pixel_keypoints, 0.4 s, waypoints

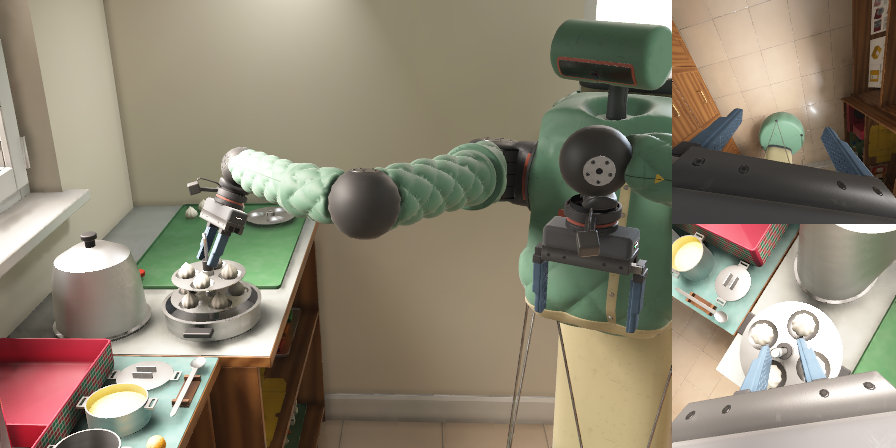R -276 73 1724, -36 93 4, -60 -26 76, 36. L 330 116 1061, 5 93 36, -84 -16 52, 110. Base. Camera 830, -5 -93 -36

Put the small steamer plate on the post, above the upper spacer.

R402438509390522508377510511 L752504500699614500796645500 B500500500
